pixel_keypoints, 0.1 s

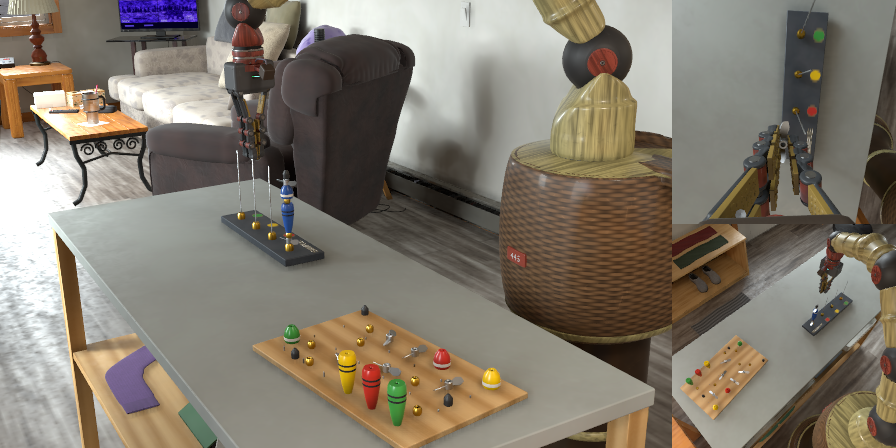R -168 -156 1786, 4 95 30, 83 -20 52, 9. Base. Camera 628, -3 -95 -31

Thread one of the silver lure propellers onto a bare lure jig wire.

R407289525407375526415373524 B500500500
